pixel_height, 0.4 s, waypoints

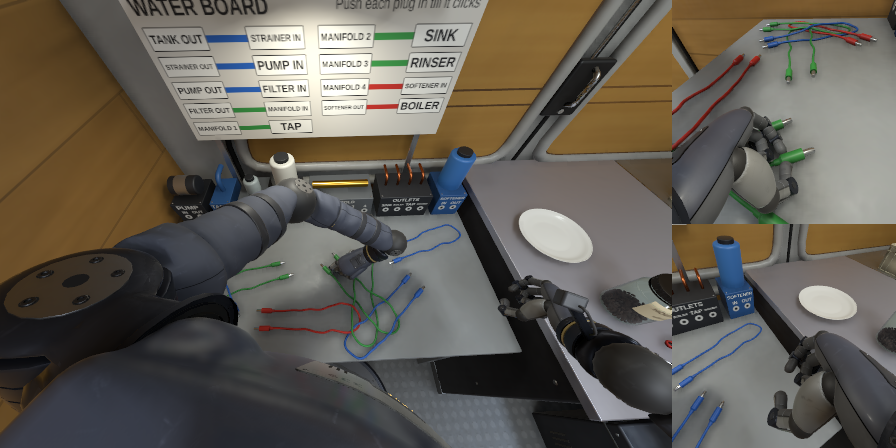R 373 498 161, -35 86 36, 72 0 69, 14, tips 17 26 107, 17 67 107, 6 44 74, -10 40 66, -22 39 60. L 10 699 344, -31 87 39, 79 0 62, 3, tips 18 -33 107, 18 -58 109, 6 -43 74, -10 -40 66, -22 -39 59. Base. Head 25 54. Camera 702, 0 81 58, 100 0 0

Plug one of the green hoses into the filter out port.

R503294204500500500500t500499500i500500500m500500500r500500500l500500500 L338260001500498500497t501492495i502509495m500500498r500500497l501500497 B500500500 E499500
